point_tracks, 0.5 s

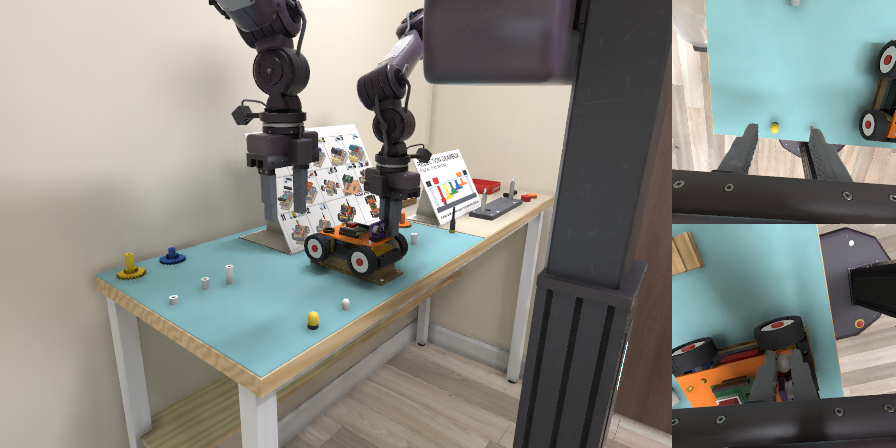R 110 9 903, -1 96 29, 65 23 -73, 13. L -80 -23 702, -1 96 29, 64 -22 74, 53. Base. Camera 364, 1 -96 -29
0: (391.1, 169.7, 0.868)
1: (382.7, 225.7, 0.915)
2: (394.5, 229.4, 0.891)
10: (282.6, 132.1, 0.667)
11: (300.7, 204.1, 0.729)
12: (267.8, 213.1, 0.675)
base: (0.000, 0.000, 0.000)

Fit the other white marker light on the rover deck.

0: (391.6, 164.5, 0.865)
1: (380.4, 220.2, 0.918)
2: (397.7, 225.5, 0.883)
10: (291.3, 139.5, 0.671)
11: (303.0, 211.8, 0.725)
12: (282.9, 218.4, 0.688)
